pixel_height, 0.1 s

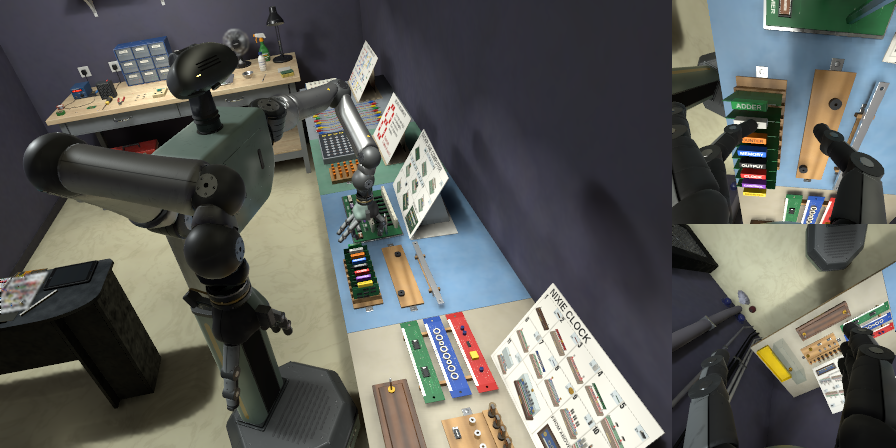R -211 603 473, 0 100 0, 34 0 94, 126, tips 0 -75 145, 23 74 147, 0 74 147, -23 74 147. L -21 1052 1340, -2 100 0, 99 3 13, 65, tips 0 44 145, 23 -102 129, 0 -39 147, -23 -103 129. Base. Camera 1188, -8 59 80, 99 13 0

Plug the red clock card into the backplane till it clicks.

R254359585 L364243136499500499496t500502500i500499500m500501500r500501500 B500500500
